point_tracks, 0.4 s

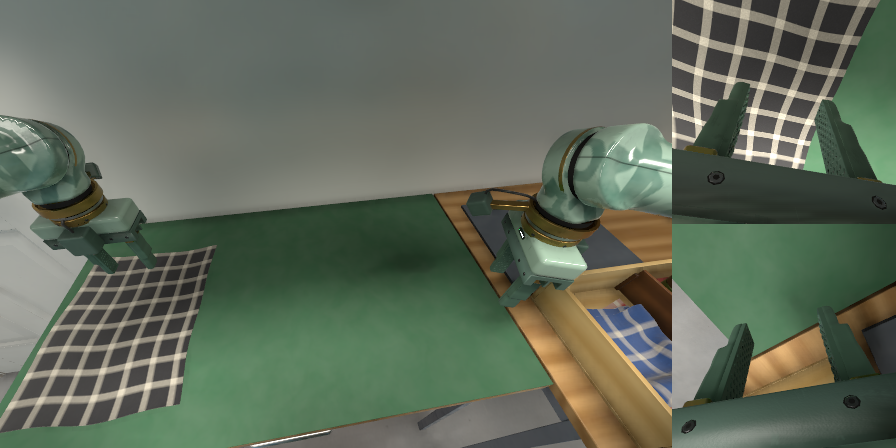R 261 90 412, 0 70 71, 19 -70 69, 51. L -351 66 451, -1 70 71, 99 -12 12, 52. Base. Head -10 46. Camera 493, 0 -69 -72
0: (547.4, 227.7, 0.327)
1: (509.3, 301.8, 0.387)
2: (497.6, 262.8, 0.436)
10: (81.0, 210.1, 0.365)
11: (151.6, 259.1, 0.456)
12: (105.7, 264.8, 0.447)
base: (0.000, 0.000, 0.000)
head: (-0.176, 0.802)

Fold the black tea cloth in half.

0: (547.2, 227.7, 0.326)
1: (509.1, 301.8, 0.387)
2: (497.5, 262.8, 0.436)
10: (104.5, 208.0, 0.369)
11: (170.0, 257.0, 0.459)
12: (124.8, 262.7, 0.450)
base: (0.001, 0.028, -0.001)
